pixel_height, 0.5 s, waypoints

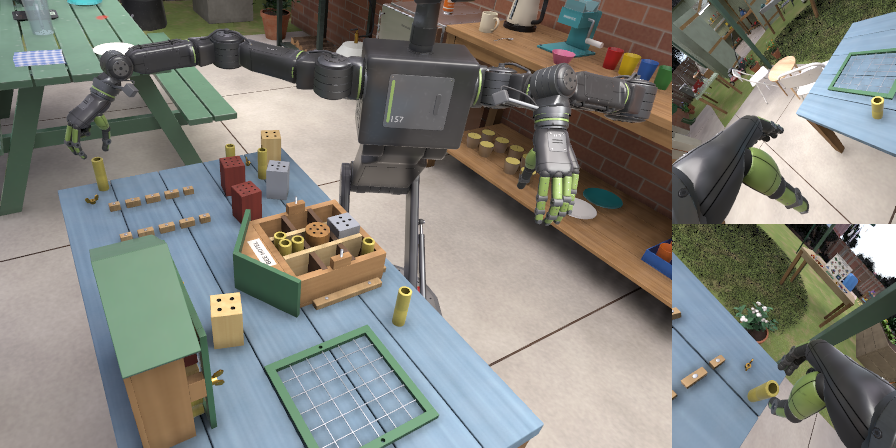R -573 650 1122, 0 100 -1, -71 -1 -70, 42, tips 15 18 124, 24 76 126, 6 75 126, -10 40 66, -21 39 59. L 424 503 793, 0 100 0, -3 0 100, 96, tips 15 12 123, 21 -106 124, 4 -106 125, -13 -107 122, -28 -104 102. Base. Camera 771, 5 60 80, 100 -8 0

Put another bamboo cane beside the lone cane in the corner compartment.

R097161085500500500494t501503500i500497500m500498500r500500501l500500500 L531199268500500500500 B500500500
